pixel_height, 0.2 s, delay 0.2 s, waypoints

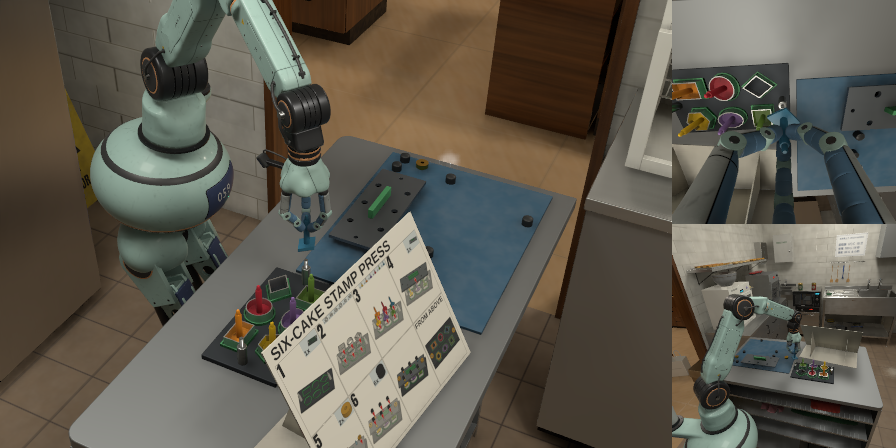R -38 1047 1365, 2 100 1, 86 -2 51, 6, tips 0 -10 146, 10 5 147, -10 6 146. Base. Camera 1211, 1 61 79, 100 -2 0

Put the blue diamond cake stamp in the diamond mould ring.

R282242136500483501494t500512493i484492490m516491489 B500500500
